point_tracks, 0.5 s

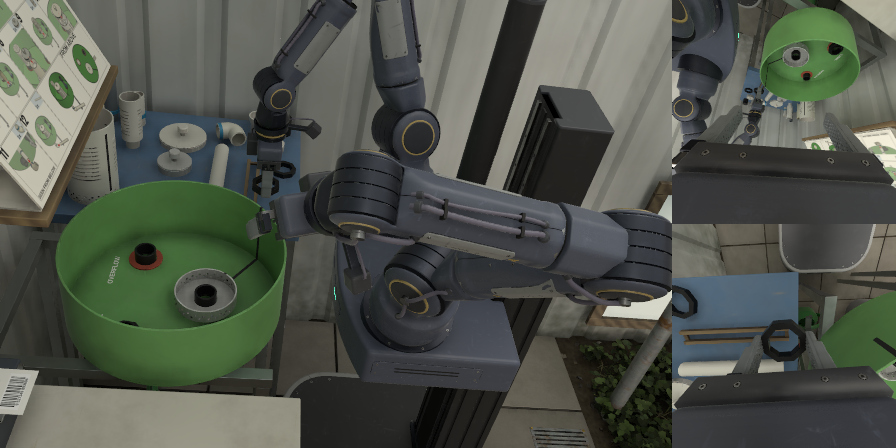R -148 -87 1452, -13 76 63, 8 64 -76, 55. L -51 -1 896, -36 14 92, -91 15 -38, 110. Base. Camera 1749, 13 -77 -63
0: (269.2, 133.8, 1.377)
1: (265.0, 171.4, 1.481)
2: (265.0, 192.5, 1.424)
10: (328.3, 207.6, 0.785)
11: (248.4, 229.9, 0.871)
12: (341.5, 214.5, 0.920)
base: (0.000, 0.000, 0.000)

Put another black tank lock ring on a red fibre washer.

0: (247.4, 115.7, 1.315)
1: (239.1, 158.5, 1.411)
2: (249.8, 175.6, 1.370)
10: (328.2, 207.7, 0.785)
11: (248.2, 230.0, 0.871)
12: (341.3, 214.6, 0.920)
